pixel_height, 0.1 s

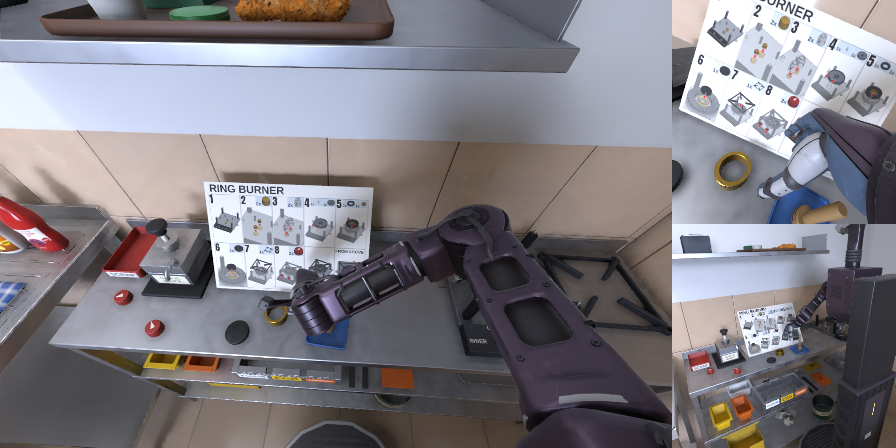R -96 565 292, -35 93 6, 11 -2 99, 49, tips 13 -2 105, 12 81 106, 5 37 62, -8 34 56, -18 33 50. Base. Camera 676, 0 74 67, 100 0 0

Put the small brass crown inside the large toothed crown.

R277301076499495505501t500500500i500500500m500500500r500500499l500500499 B500500500
